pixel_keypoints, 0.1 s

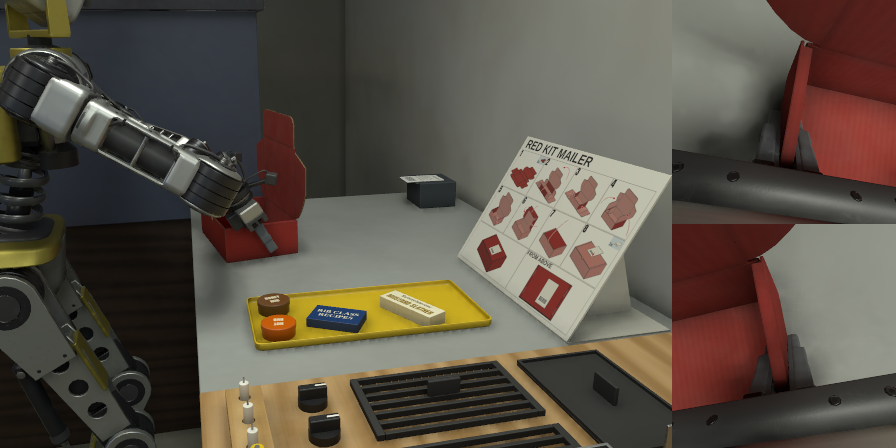R -148 47 1391, 47 77 43, 40 24 -88, 10. L -240 -17 1609, 52 73 44, 39 26 -88, 9. Base. Camera 465, -1 -96 -28

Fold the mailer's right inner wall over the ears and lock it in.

R402482500431539498434544503 L379440501408494504406490499 B500500500
